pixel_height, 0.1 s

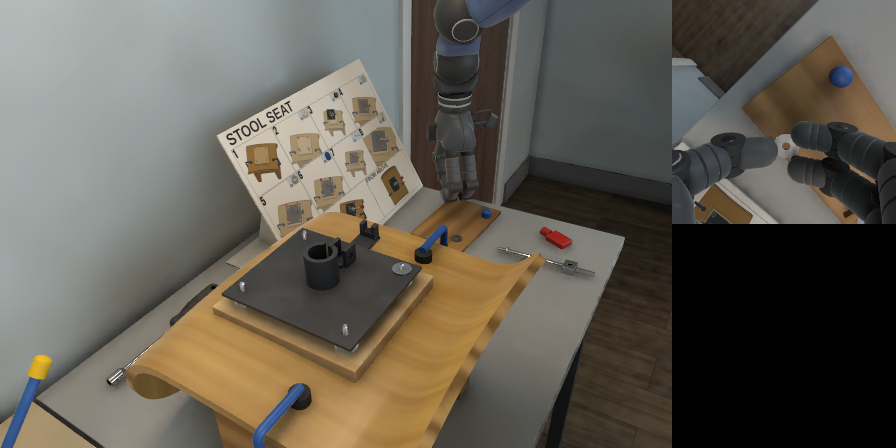R 189 581 995, 0 100 0, 17 0 -99, 8, tips 0 -17 158, 15 15 160, -15 14 160. Base. Camera 625, -4 54 84, 100 7 0

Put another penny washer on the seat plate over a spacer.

R450171090500500500492t500503498i500498498m500498498 B500500500
